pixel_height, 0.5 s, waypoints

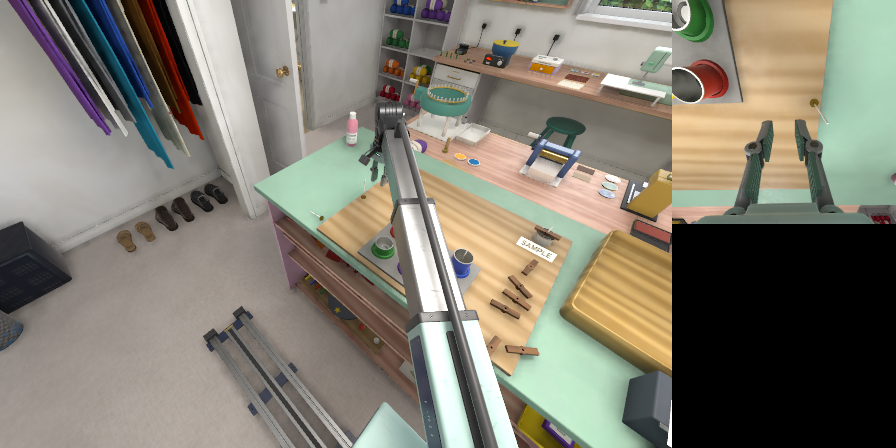R 151 574 741, 0 100 -1, -73 1 69, 28. Base. Camera 724, 0 74 68, 100 0 0

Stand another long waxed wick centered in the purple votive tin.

R365173132501500501500 B500500500
